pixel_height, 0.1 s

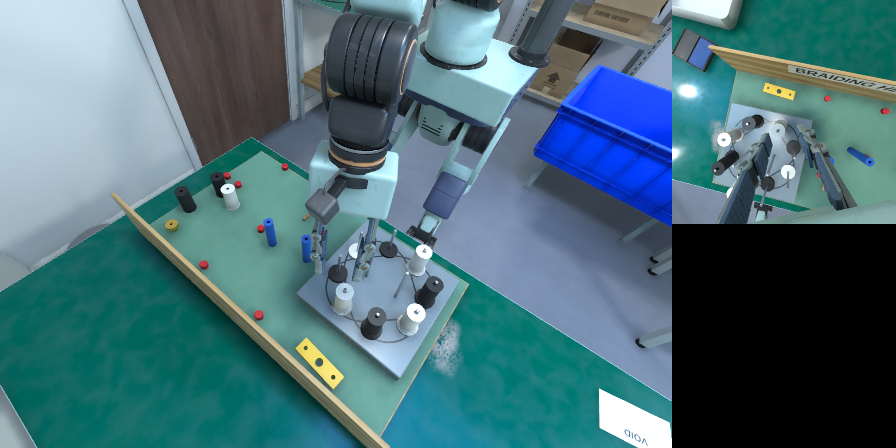R 29 406 227, -4 98 -19, -98 0 19, 45. Base. Camera 589, 5 80 60, 100 -6 0

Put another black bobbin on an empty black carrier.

R318243201502513498500 B500500500
